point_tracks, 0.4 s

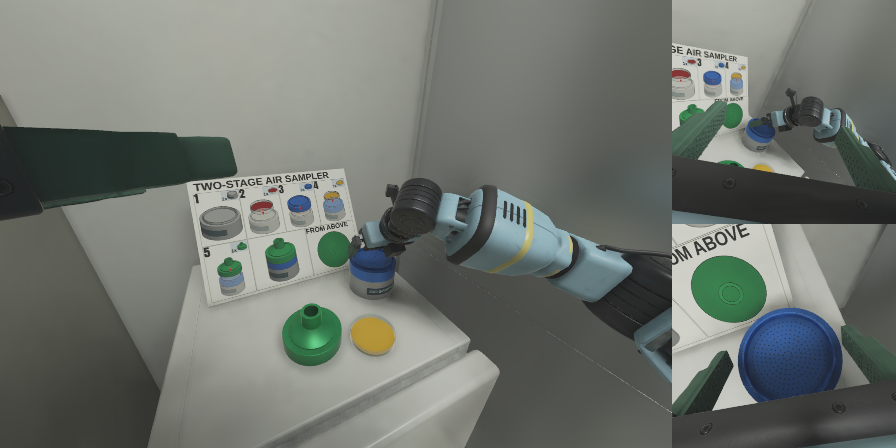R 93 62 550, -19 43 88, 96 -12 26, 110. L -119 -34 149, 48 -30 83, 86 -1 -50, 110. Base. Camera 1246, 0 -91 -41
0: (392.9, 228.0, 0.444)
1: (347.7, 252.3, 0.533)
2: (396.2, 244.5, 0.567)
10: (-462.3, 232.0, 0.049)
11: (213.9, 156.0, 0.116)
12: (119.2, 182.6, 0.181)
base: (0.000, 0.000, 0.000)

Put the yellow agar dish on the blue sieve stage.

0: (407.6, 237.2, 0.397)
1: (351.8, 267.5, 0.469)
2: (398.8, 251.6, 0.525)
10: (-470.1, 232.4, 0.049)
11: (213.4, 155.9, 0.115)
12: (118.6, 182.5, 0.181)
